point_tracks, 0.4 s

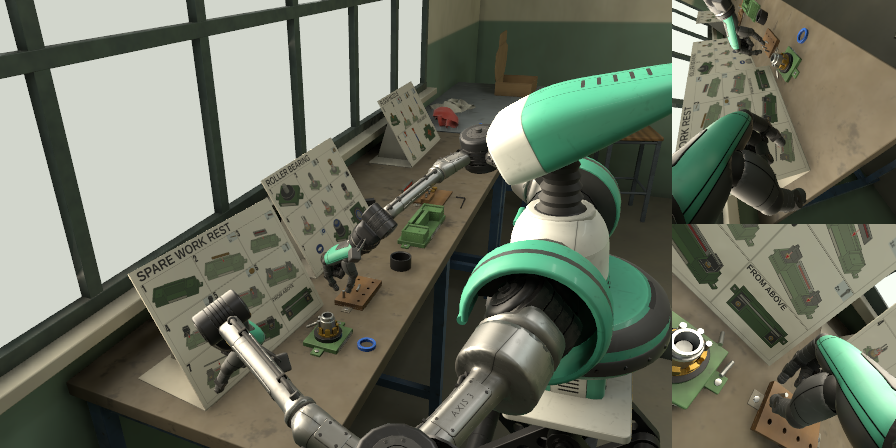R 14 151 1365, 11 84 52, -90 -14 40, 6, tips 15 31 124, 16 62 126, 7 43 74, -9 40 65, -21 39 59. L -175 254 970, -37 78 50, -41 34 -84, 39, tips 15 -10 125, 15 -83 126, 6 -44 74, -10 -40 66, -22 -39 59. Base. Camera 782, -3 -91 -42
0: (335.5, 244.8, 1.302)
1: (345.9, 287.1, 1.360)
2: (335.9, 285.1, 1.370)
3: (0.015, 0.031, 0.124)
4: (0.016, 0.062, 0.126)
5: (0.007, 0.043, 0.074)
6: (-0.009, 0.040, 0.065)
7: (-0.021, 0.039, 0.059)
10: (253.6, 323.2, 0.911)
11: (222.3, 382.0, 0.946)
12: (241.8, 362.7, 0.995)
13: (0.015, -0.010, 0.125)
14: (0.015, -0.083, 0.126)
15: (0.006, -0.044, 0.074)
16: (-0.010, -0.040, 0.066)
17: (-0.022, -0.039, 0.059)
base: (0.000, 0.000, 0.000)

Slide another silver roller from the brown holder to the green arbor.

0: (336.5, 247.4, 1.348)
1: (347.5, 288.1, 1.405)
2: (337.7, 286.3, 1.416)
4: (0.016, 0.062, 0.125)
6: (-0.010, 0.039, 0.065)
10: (253.8, 323.8, 0.911)
11: (222.6, 382.6, 0.946)
12: (242.1, 363.3, 0.995)
14: (0.015, -0.084, 0.126)
17: (-0.021, -0.040, 0.059)
